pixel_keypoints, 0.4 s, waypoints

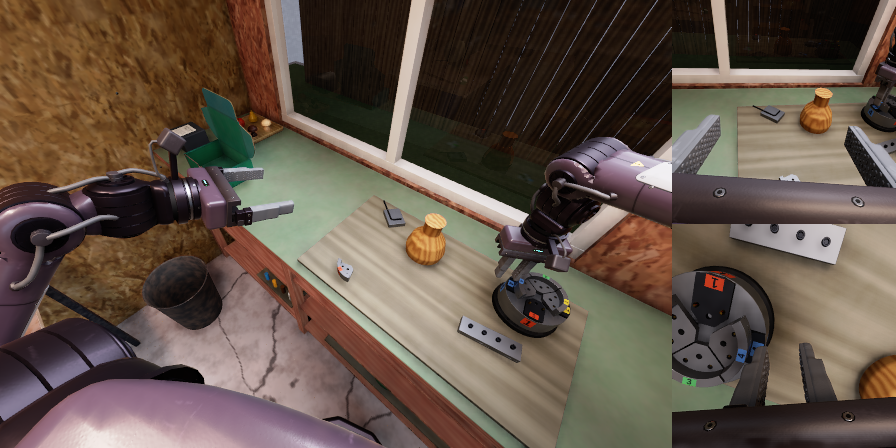R 390 110 588, -1 71 70, -97 -17 15, 26. L -117 -62 465, 78 -19 60, 58 58 -58, 110. Base. Camera 638, 0 -68 -74

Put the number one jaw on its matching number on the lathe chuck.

R659506524650560524635571490 L361460502 B500501500
